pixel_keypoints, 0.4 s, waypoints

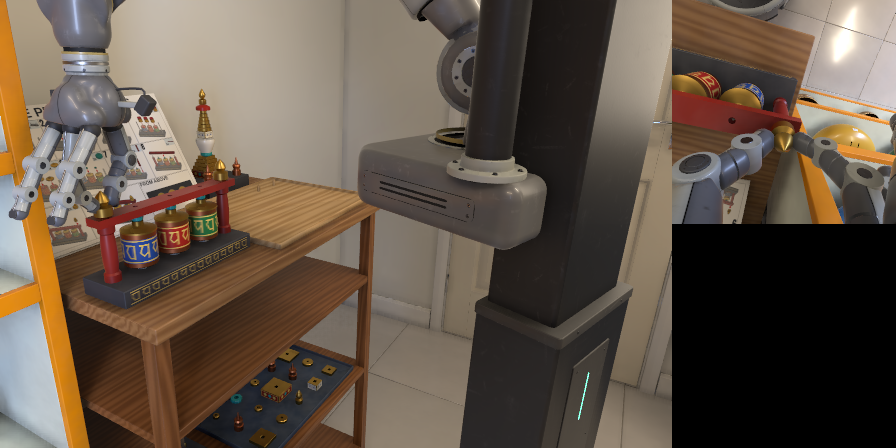R -353 -42 762, -3 95 30, -32 27 -91, 16, tips 0 -21 176, 30 109 169, 0 18 178, -30 111 168. Base. Camera 396, 2 -94 -34

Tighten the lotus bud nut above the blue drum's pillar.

R258334497273454488259457509t500511496i500489506m500485494r500487508 B500500500
